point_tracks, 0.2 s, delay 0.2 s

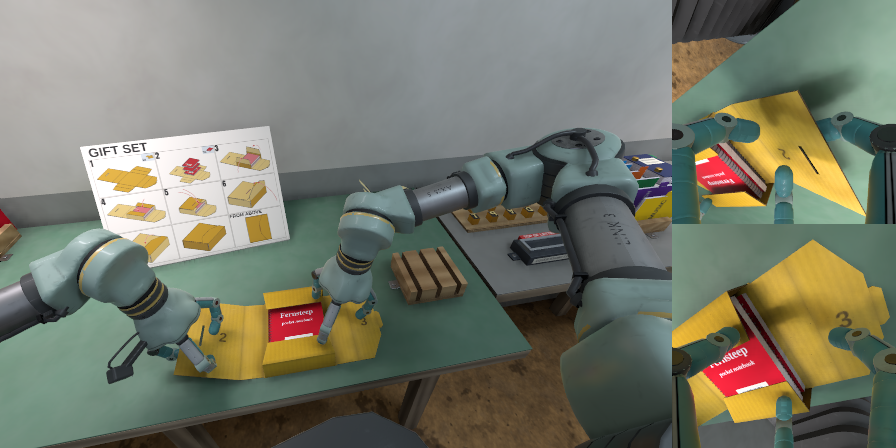R -5 175 591, -22 75 62, 63 60 -50, 93, tips 0 -55 147, 47 28 146, -47 27 146. L -233 224 540, 27 72 64, -95 32 4, 48, tips 0 32 133, 28 -16 133, -28 -16 132. Base. Camera 553, 0 -78 -62
0: (347.7, 272.7, 0.517)
1: (315.4, 292.1, 0.620)
2: (351.5, 335.5, 0.563)
3: (0.000, -0.055, 0.147)
4: (0.047, 0.028, 0.146)
5: (-0.047, 0.027, 0.146)
10: (161.8, 312.4, 0.463)
11: (186.6, 354.2, 0.541)
12: (222.2, 342.7, 0.539)
13: (0.000, 0.032, 0.133)
14: (0.028, -0.016, 0.133)
15: (-0.028, -0.016, 0.132)
base: (0.000, 0.000, 0.000)

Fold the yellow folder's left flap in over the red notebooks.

0: (347.3, 273.7, 0.518)
1: (315.4, 292.7, 0.622)
2: (351.5, 336.1, 0.565)
3: (0.000, -0.054, 0.147)
5: (-0.048, 0.028, 0.147)
10: (180.5, 282.6, 0.433)
11: (204.0, 331.4, 0.511)
12: (241.5, 319.1, 0.509)
14: (0.027, -0.016, 0.132)
